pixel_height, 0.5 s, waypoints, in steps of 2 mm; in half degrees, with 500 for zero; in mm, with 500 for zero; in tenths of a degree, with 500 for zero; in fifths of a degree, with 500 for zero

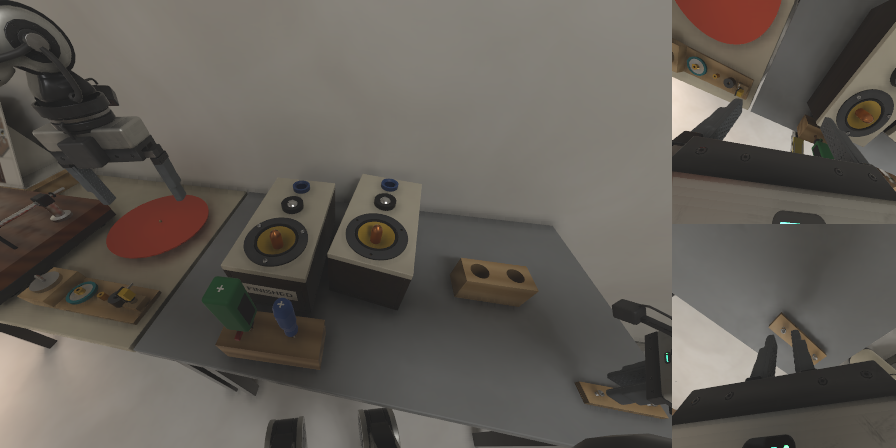R 467 450 70, 0 100 0, 69 0 73, 21. L -336 239 311, 0 100 0, 100 0 9, 110. Base. Head -5 45. Camera 1252, 0 71 71, 100 0 0

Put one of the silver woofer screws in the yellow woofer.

R604391385500499499500 L142193507 B500500500 E500500
